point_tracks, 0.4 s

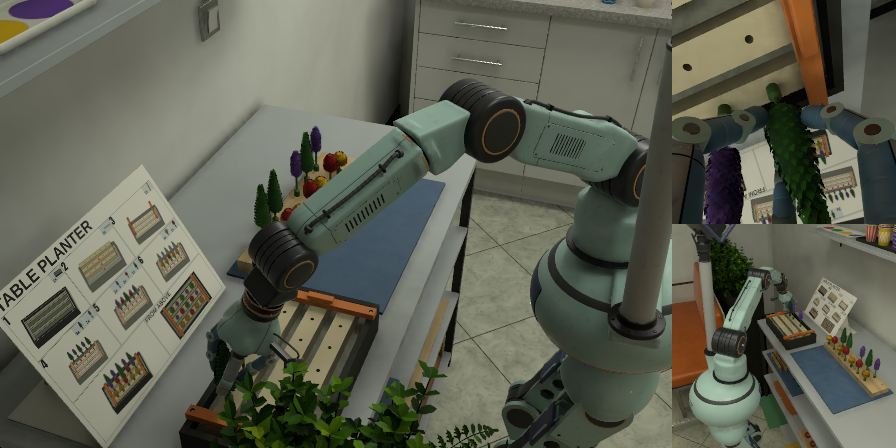R -166 233 1136, -38 75 54, -87 -9 -49, 32, tips 0 -23 146, 21 12 147, -21 12 147. Base. Camera 981, 0 -81 -59
0: (252.1, 321.1, 1.071)
1: (243.2, 373.9, 1.148)
2: (211.8, 374.3, 1.123)
3: (0.000, -0.023, 0.146)
4: (0.021, 0.012, 0.147)
5: (-0.021, 0.012, 0.147)
base: (0.000, 0.000, 0.000)

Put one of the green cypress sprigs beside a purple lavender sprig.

0: (251.9, 322.0, 1.072)
1: (248.4, 374.6, 1.153)
2: (206.1, 375.3, 1.119)
3: (0.000, -0.033, 0.146)
4: (0.028, 0.016, 0.147)
5: (-0.029, 0.016, 0.147)
